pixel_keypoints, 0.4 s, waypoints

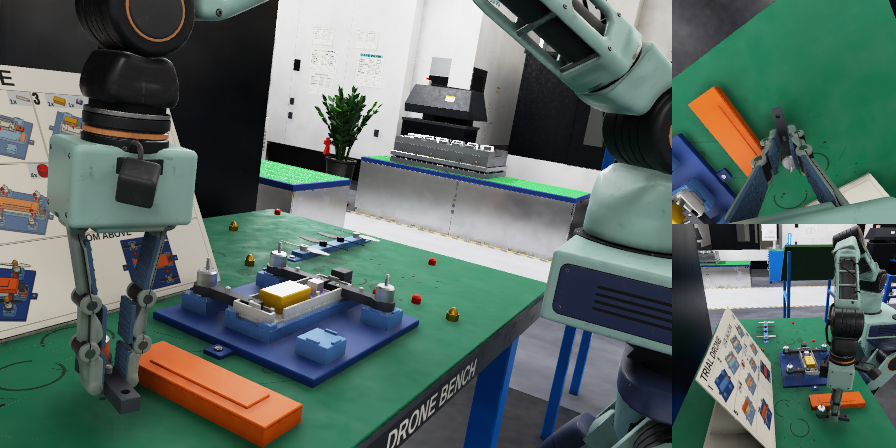R -186 114 508, -14 97 20, -76 3 -65, 15. Base. Camera 287, 13 -97 -21

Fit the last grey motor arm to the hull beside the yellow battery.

R322455541329660526293659555 B500500500
